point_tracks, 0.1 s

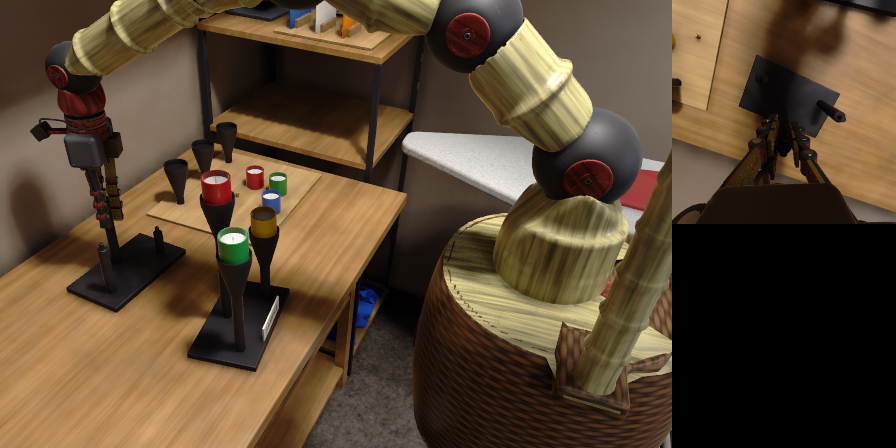R -424 -17 1028, -5 82 57, 2 57 -82, 16. Base. Camera 728, 5 -82 -57
0: (93.4, 156.3, 0.960)
1: (109.1, 208.4, 1.043)
2: (103.1, 219.1, 1.014)
base: (0.000, 0.000, 0.000)

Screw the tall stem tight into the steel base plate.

0: (93.0, 155.7, 0.959)
1: (110.7, 206.1, 1.047)
2: (100.9, 220.5, 1.008)
